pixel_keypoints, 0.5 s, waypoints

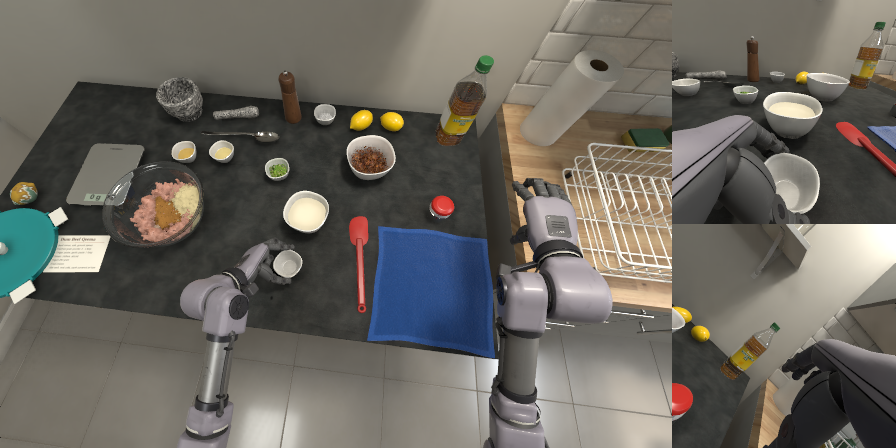R 381 -23 604, 21 -12 97, 5 -99 -14, 96, tips 15 -12 123, 26 105 124, 5 106 125, -16 106 122, -40 102 103. L -127 105 747, 64 28 72, 5 91 -41, 70, tips 15 -7 124, 25 -94 128, 5 -90 125, -12 -43 55, -28 -40 51. Base. Head 7 66. Camera 758, 0 -41 -91

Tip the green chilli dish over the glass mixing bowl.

R708491500t500500500 L405534462447584458447517474t500515500i501489497m500489500r500502510l500502507
